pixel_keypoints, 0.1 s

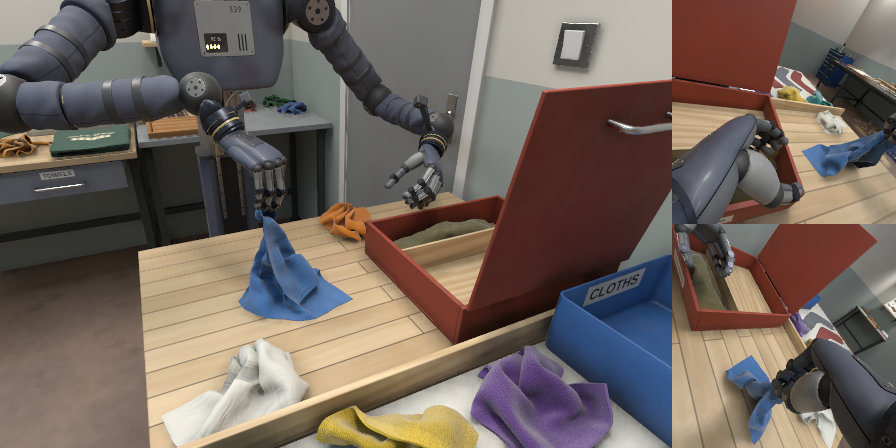R -118 -40 755, 8 91 41, 89 11 -44, 0, tips 14 42 123, 22 49 125, 3 52 125, -13 46 122, -28 49 109. L 137 -75 889, -77 64 -8, -43 -42 80, 55, tips 15 -12 124, 21 -82 125, 4 -82 125, -13 -82 122, -28 -85 110. Base. Camera 1304, 1 -89 -46

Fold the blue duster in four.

R416345478424445480433446478t505533482i496479489m501490495r500501500l500501500 L597406508544438500564459494t500500500i500500500m500500500r500500500l500500500 B500500500
